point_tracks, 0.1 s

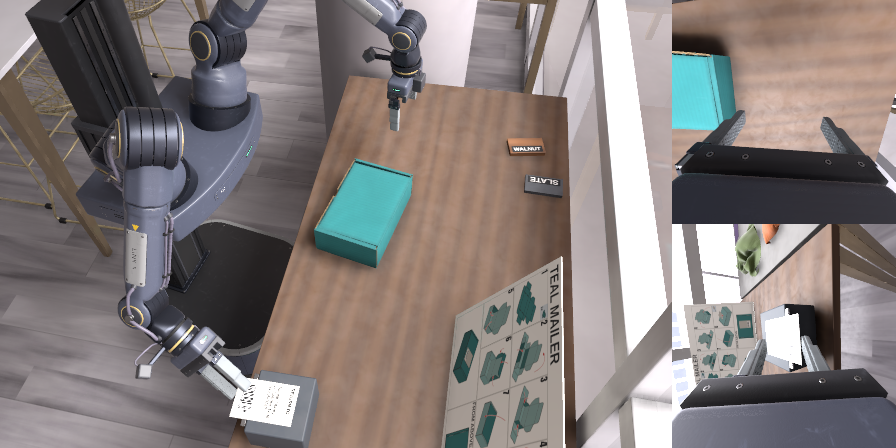R -181 297 1062, 72 69 11, -53 43 73, 50. L 165 -279 1423, 6 59 80, 41 -75 52, 110. Base. Camera 1112, -5 -61 -79
0: (186.0, 342.6, 1.049)
1: (243.2, 381.9, 1.037)
2: (227.6, 390.8, 1.088)
10: (404.6, 69.0, 1.327)
11: (411.8, 92.0, 1.457)
12: (393.0, 126.2, 1.390)
base: (0.000, 0.000, 0.000)

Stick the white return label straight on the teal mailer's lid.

0: (189.8, 346.1, 1.051)
1: (246.9, 385.5, 1.038)
2: (231.1, 394.2, 1.090)
10: (404.3, 68.9, 1.327)
11: (411.6, 91.9, 1.457)
12: (392.7, 126.1, 1.389)
